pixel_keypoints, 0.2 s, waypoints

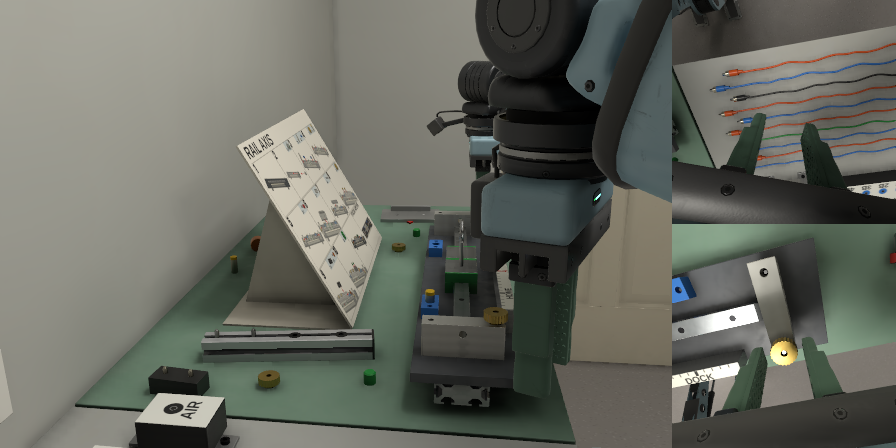R 258 -39 1154, 3 96 28, 18 -28 94, 36. L 130 84 409, 4 96 28, -54 25 -80, 36. Base. Camera 1268, -3 -96 -28

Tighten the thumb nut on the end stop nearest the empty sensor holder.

R646365500651472501636460500 L716419500 B500500500
